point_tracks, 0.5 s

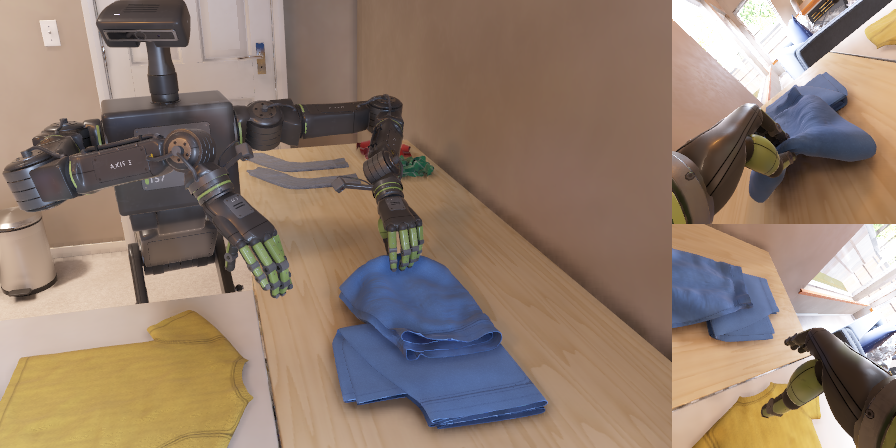R -127 81 931, 2 91 41, 83 22 -52, 96, tips 15 -12 123, 21 106 124, 4 106 125, -13 107 122, -28 104 102. L 121 81 1166, 9 99 7, -19 -6 98, 4, tips 15 -29 124, 21 -49 125, 3 -48 126, -13 -48 122, -27 -49 110. Base. Camera 1423, -2 -91 -41
0: (250.1, 204.4, 0.882)
1: (229.6, 264.0, 0.961)
2: (284.1, 283.0, 0.901)
3: (0.015, -0.012, 0.123)
4: (0.021, 0.106, 0.124)
5: (0.004, 0.106, 0.125)
6: (-0.013, 0.107, 0.122)
7: (-0.028, 0.104, 0.102)
10: (390.0, 204.1, 1.157)
11: (393.0, 262.5, 1.178)
12: (396.5, 264.0, 1.154)
13: (0.015, -0.029, 0.124)
14: (0.021, -0.049, 0.125)
15: (0.003, -0.048, 0.126)
16: (-0.013, -0.048, 0.122)
17: (-0.027, -0.049, 0.110)
base: (0.000, 0.000, 0.000)

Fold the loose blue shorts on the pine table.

0: (250.2, 204.3, 0.882)
1: (229.6, 263.9, 0.961)
2: (284.1, 282.9, 0.901)
7: (-0.028, 0.105, 0.102)
10: (387.4, 222.9, 1.189)
11: (390.6, 279.4, 1.210)
12: (393.4, 281.0, 1.190)
13: (0.019, -0.065, 0.109)
14: (0.019, -0.028, 0.115)
15: (0.005, -0.036, 0.120)
16: (-0.013, -0.047, 0.122)
